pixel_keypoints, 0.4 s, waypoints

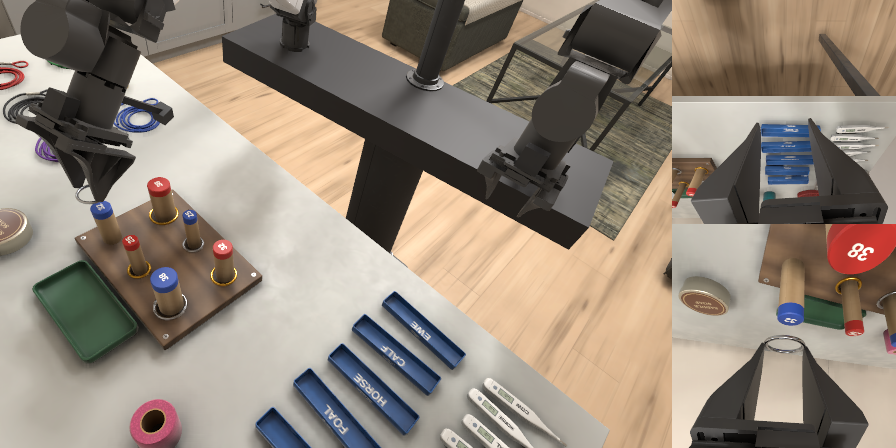R -334 -50 582, -44 89 15, 86 46 -24, 38. L 251 -34 628, -29 75 59, 79 54 -30, 48. Camera 574, 14 -65 -75

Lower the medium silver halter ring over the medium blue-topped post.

R292353539255461545281482551 L716357500689482500648446500
